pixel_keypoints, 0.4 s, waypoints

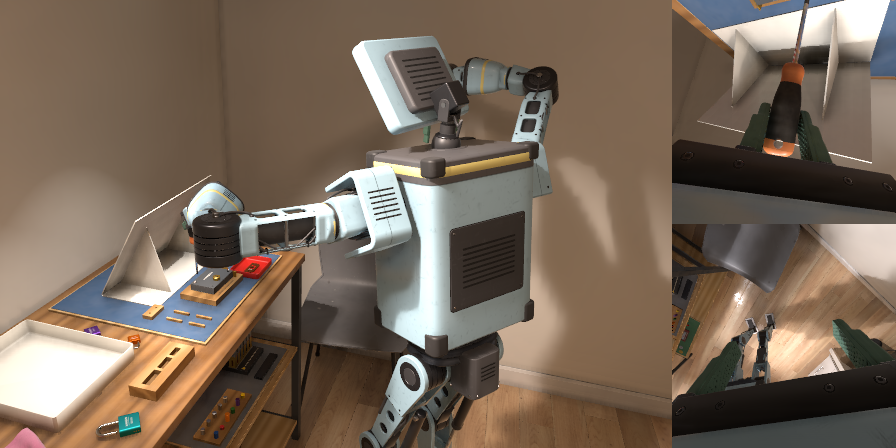R 356 -297 1868, -3 91 40, 85 -19 50, 110. L -405 -2 1545, -54 29 79, -75 27 -61, 33. Base. Camera 1728, 3 -91 -40

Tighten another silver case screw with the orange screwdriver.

R606317500 L373480500353500504359497492
